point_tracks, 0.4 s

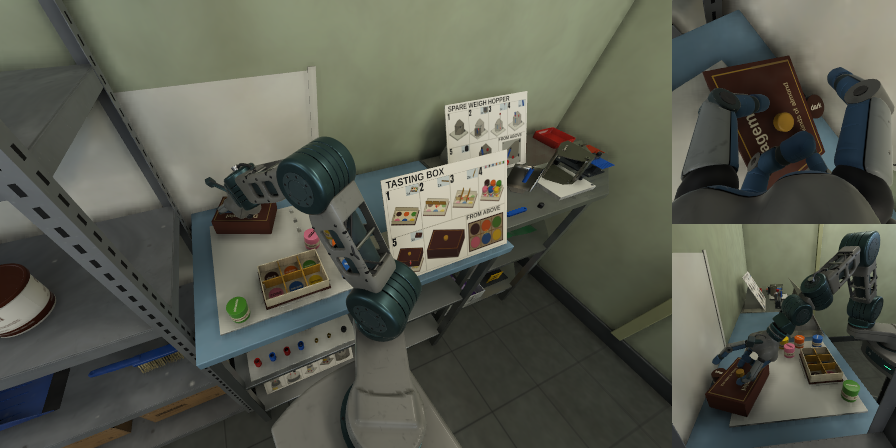R -303 -62 883, -33 8 94, 88 -34 34, 59, tips 0 -39 157, 83 0 158, 0 39 157, 23 0 98. Base. Camera 672, 1 -70 -71
0: (243.1, 197.9, 0.771)
1: (230.6, 208.0, 0.870)
2: (254.5, 200.4, 0.897)
3: (0.000, -0.039, 0.157)
4: (0.083, 0.000, 0.158)
5: (0.000, 0.039, 0.157)
6: (0.023, 0.000, 0.098)
base: (0.000, 0.000, 0.000)

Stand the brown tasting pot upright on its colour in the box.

0: (243.1, 197.8, 0.770)
1: (233.7, 206.9, 0.873)
2: (251.5, 201.3, 0.893)
3: (0.000, -0.023, 0.159)
5: (0.000, 0.031, 0.159)
6: (0.024, 0.000, 0.099)
